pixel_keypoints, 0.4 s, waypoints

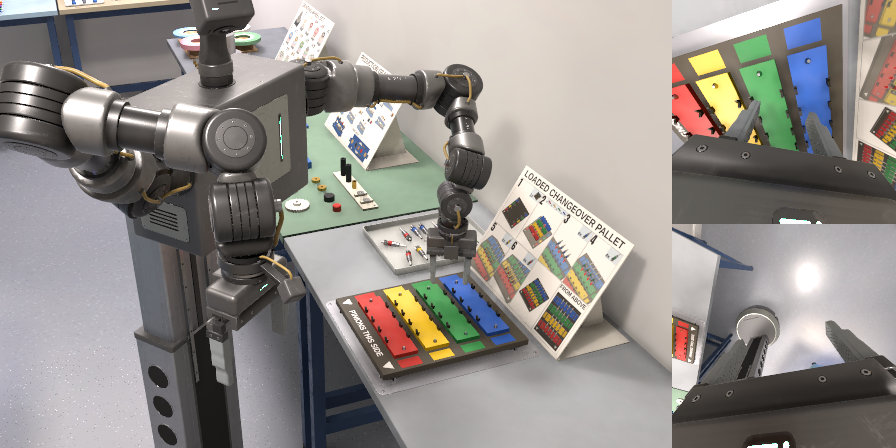R -109 164 1031, 1 87 49, -52 43 -74, 110. L 266 126 1836, 1 87 49, 99 6 -13, 64. Base. Camera 1107, -1 -87 -49

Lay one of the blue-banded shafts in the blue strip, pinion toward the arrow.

R411568501445644501386724501 L617476545620547538609535549 B500500500
